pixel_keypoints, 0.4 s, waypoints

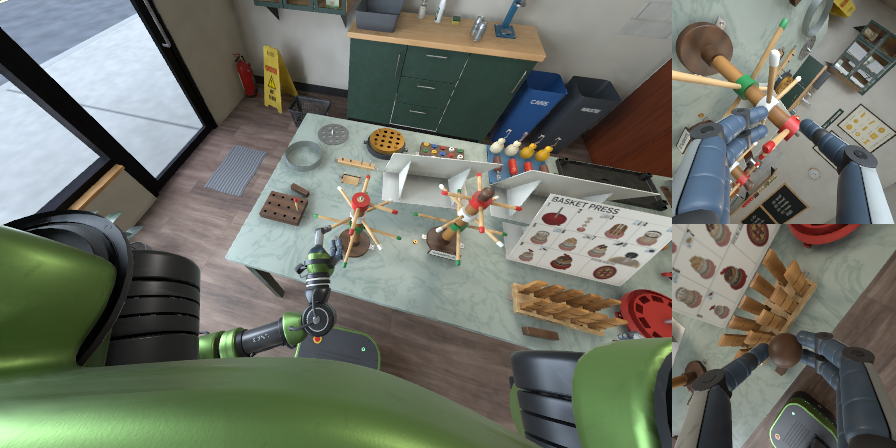R 787 330 599, 29 2 96, 41 90 -14, 28, tips 0 -23 145, 12 22 146, -12 22 146. L -12 38 671, 25 -57 78, -42 -79 -44, 34, tips 0 26 146, 12 -25 147, -12 -25 147. Base. Camera 898, 0 -50 -86

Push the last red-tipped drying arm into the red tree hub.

R844725500788674498795691502t500521492i500485495m500484495 L468491579473477618479494586t500499500i500500500m500500500 B500500500
